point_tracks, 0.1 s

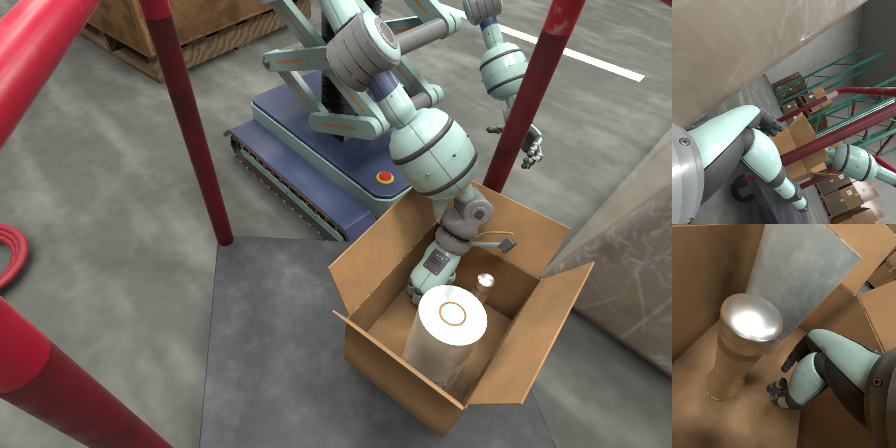R 189 157 817, 7 61 79, -72 58 -39, 20, tips 15 23 124, 15 71 125, 7 44 73, -10 41 66. L 420 -196 977, -80 30 -52, -57 -64 51, 96, tips 15 12 123, 21 -106 124, 4 -106 125, -13 -107 122. Camera 935, 1 -66 -75
0: (436.3, 269.9, 0.723)
1: (435.0, 294.6, 0.825)
2: (422.6, 307.5, 0.809)
3: (0.015, 0.023, 0.124)
4: (0.015, 0.071, 0.125)
5: (0.007, 0.044, 0.073)
6: (-0.010, 0.041, 0.066)
10: (536.4, 132.0, 1.039)
11: (490.7, 128.9, 1.007)
12: (529.0, 154.8, 0.948)
13: (0.015, 0.012, 0.123)
14: (0.021, -0.106, 0.124)
15: (0.004, -0.106, 0.125)
16: (-0.013, -0.107, 0.122)

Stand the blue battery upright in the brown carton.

0: (436.7, 268.8, 0.719)
1: (435.3, 293.7, 0.821)
2: (422.9, 306.6, 0.806)
3: (0.015, 0.022, 0.124)
